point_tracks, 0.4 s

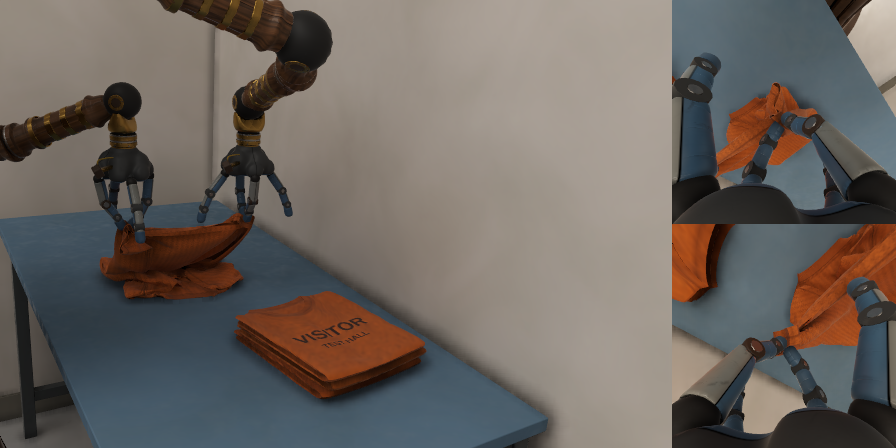R -229 -25 1671, -7 95 30, -44 -30 85, 0, tips 0 -7 180, 115 0 177, 0 12 177, -116 0 177. L -494 -4 1541, -7 95 29, -84 10 -53, 0, tips 0 7 180, 116 0 177, 1 -12 179, -116 0 177. Base. Camera 1489, 7 -95 -30
0: (246.6, 167.2, 1.636)
1: (246.4, 214.4, 1.663)
2: (243.9, 212.1, 1.680)
3: (0.000, -0.007, 0.180)
4: (0.115, 0.000, 0.177)
5: (0.000, 0.012, 0.177)
6: (-0.116, 0.000, 0.177)
10: (123.3, 171.2, 1.506)
11: (120.1, 221.6, 1.536)
12: (128.7, 220.7, 1.546)
13: (0.000, 0.007, 0.180)
14: (0.116, 0.000, 0.177)
15: (0.001, -0.012, 0.179)
16: (-0.116, 0.000, 0.177)
base: (0.000, 0.000, 0.000)

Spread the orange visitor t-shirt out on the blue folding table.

0: (244.6, 156.8, 1.646)
1: (244.1, 204.0, 1.672)
2: (242.2, 201.8, 1.690)
3: (0.000, 0.024, 0.156)
5: (0.000, -0.026, 0.147)
10: (120.0, 159.6, 1.517)
11: (116.8, 209.8, 1.547)
12: (125.4, 209.1, 1.557)
13: (0.000, -0.025, 0.156)
14: (0.115, 0.000, 0.177)
15: (0.000, 0.031, 0.145)
